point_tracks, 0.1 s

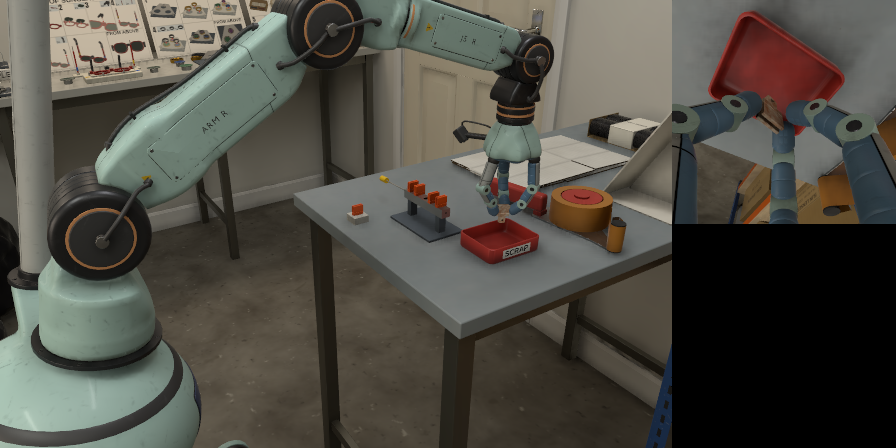R 296 -34 1045, 3 90 43, 88 -24 42, 17, tips 0 -27 146, 9 5 147, -10 6 148. Camera 522, -4 -90 -44
0: (511.9, 136.9, 0.993)
1: (497.3, 205.8, 1.037)
2: (513.4, 201.1, 1.052)
3: (0.000, -0.027, 0.146)
4: (0.009, 0.005, 0.147)
5: (-0.010, 0.006, 0.148)

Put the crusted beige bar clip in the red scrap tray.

0: (511.2, 142.1, 0.997)
1: (500.5, 209.5, 1.044)
2: (509.5, 206.8, 1.053)
3: (0.000, -0.026, 0.148)
5: (-0.002, 0.005, 0.143)
